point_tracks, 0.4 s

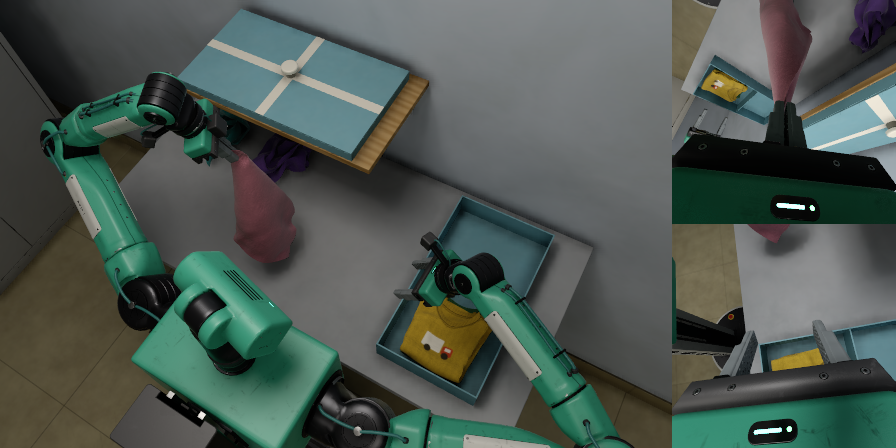R 157 118 1272, -50 11 86, 54 -74 40, 69. L -212 -141 1214, 44 37 81, -5 -90 44, 2. Base. Camera 1452, -8 -50 -86
0: (445.5, 276.5, 1.169)
1: (398.2, 294.7, 1.254)
2: (418.5, 262.3, 1.290)
10: (193.1, 123.5, 1.117)
11: (230.8, 149.1, 1.219)
12: (230.6, 158.2, 1.209)
base: (0.000, 0.000, 0.000)

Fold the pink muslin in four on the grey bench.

0: (444.3, 282.4, 1.186)
1: (394.7, 297.2, 1.267)
2: (414.6, 264.5, 1.303)
10: (218.8, 129.8, 1.092)
11: (257.9, 156.4, 1.190)
12: (256.7, 165.1, 1.182)
